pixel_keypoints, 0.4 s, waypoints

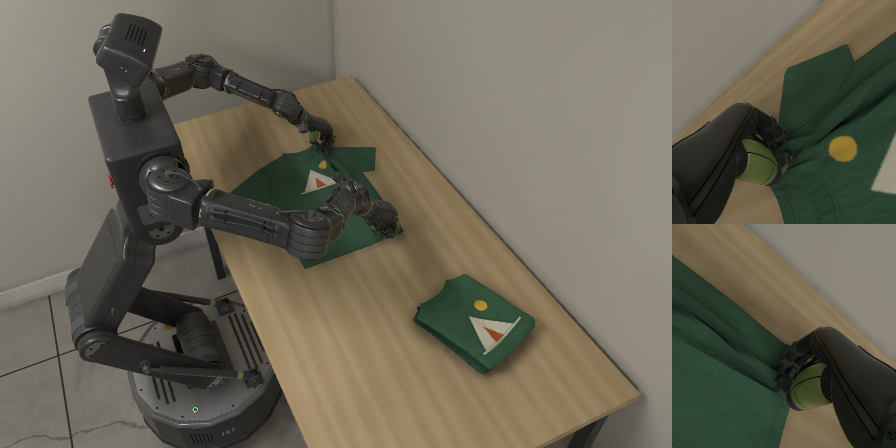R 125 18 1737, 4 70 71, 91 -33 27, 0, tips 16 45 120, 20 59 124, 4 61 123, -12 60 122, -28 62 110. L -45 -244 2007, 5 71 70, -91 32 -26, 0, tips 16 -47 120, 20 -61 124, 4 -61 123, -12 -61 122, -28 -63 109. Base. Camera 1261, -3 -71 -71

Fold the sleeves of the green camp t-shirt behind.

R541463499t505529482i500479491m501490496r500496500l500497500 L482343500481390500487387500t505472482i500522491m501510496r500503500l500503500 B500500500
